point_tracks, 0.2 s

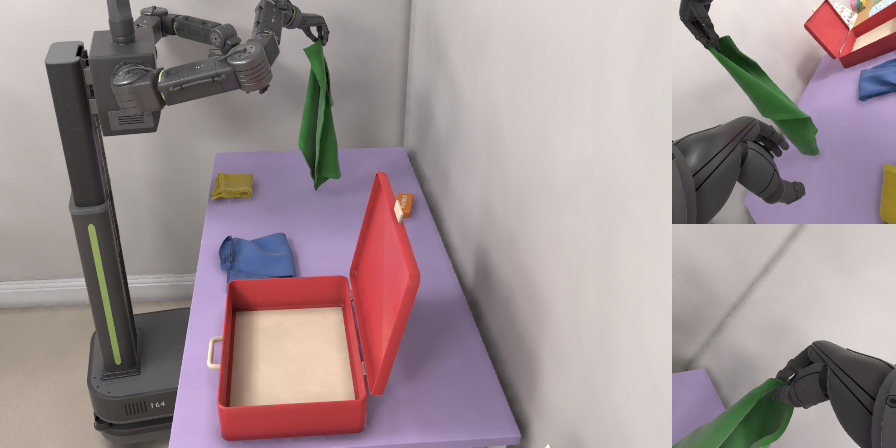R -48 -538 2050, 36 67 65, 78 -60 19, 0, tips 12 34 105, 19 44 106, 2 41 107, -11 38 102, -23 40 92. L -266 -437 2271, 14 90 41, -84 -11 53, 44, tips 12 -11 104, 18 -68 105, 3 -67 106, -11 -68 102, -23 -70 92. Base. Camera 1097, 0 -86 -51
0: (303.2, 4.8, 1.973)
1: (316.2, 42.3, 2.049)
2: (321.5, 38.6, 2.052)
3: (0.012, 0.034, 0.105)
4: (0.019, 0.044, 0.106)
5: (0.002, 0.041, 0.107)
6: (-0.011, 0.038, 0.102)
7: (-0.023, 0.040, 0.092)
10: (246.2, 52.6, 2.222)
11: (245.9, 89.2, 2.288)
12: (261.1, 89.4, 2.254)
13: (0.012, -0.011, 0.104)
14: (0.018, -0.068, 0.105)
15: (0.003, -0.067, 0.106)
16: (-0.011, -0.068, 0.102)
17: (-0.023, -0.070, 0.092)
base: (0.000, 0.000, 0.000)

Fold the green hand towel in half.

0: (303.2, 4.9, 1.968)
1: (315.8, 42.6, 2.045)
2: (321.1, 38.9, 2.049)
3: (0.017, 0.068, 0.086)
4: (0.016, 0.026, 0.097)
5: (0.005, 0.029, 0.100)
7: (-0.023, 0.040, 0.091)
10: (248.7, 51.6, 2.227)
11: (247.5, 88.7, 2.289)
12: (263.0, 88.6, 2.256)
13: (0.012, -0.012, 0.104)
16: (-0.010, -0.068, 0.102)
